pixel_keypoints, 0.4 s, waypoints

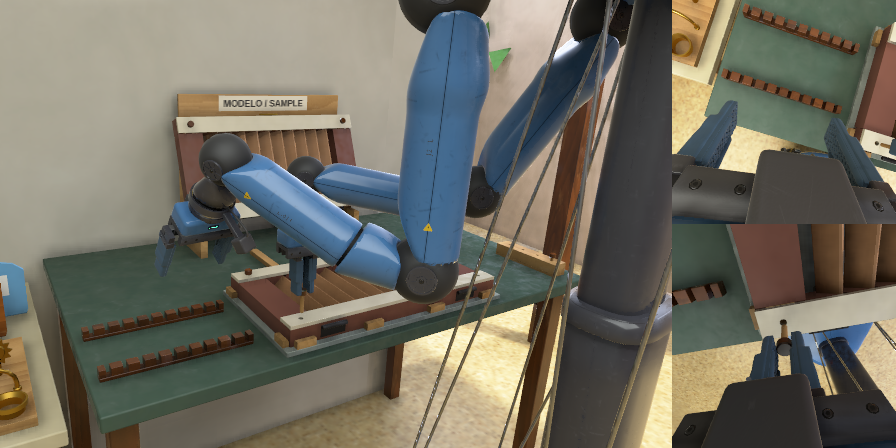R -67 124 1087, -5 95 29, 84 -12 53, 17. L -243 60 922, -38 68 63, 76 -15 63, 94. Base. Camera 558, 5 -95 -30

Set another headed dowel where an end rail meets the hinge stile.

R468518503460604509469601501 L373478500 B500500500
